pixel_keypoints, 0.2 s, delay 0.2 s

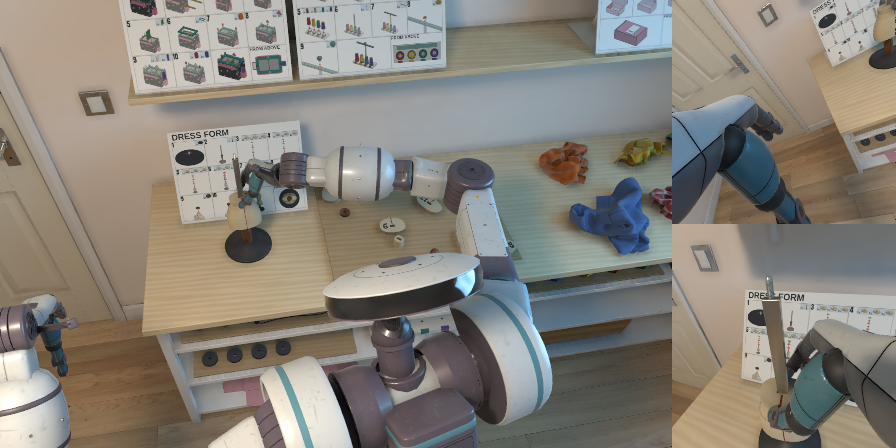R -273 -86 1622, -57 64 52, -21 -72 66, 28, tips 22 24 153, 22 89 155, 9 56 78. L -592 249 1191, -1 68 73, 38 68 -63, 119, tips 22 14 152, 30 -130 154, 6 -130 154. Base. Camera 2150, 1 -68 -73

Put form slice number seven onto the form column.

R426412501408465499405445502t501499500i500501500m500499501 L203624500 B500500500
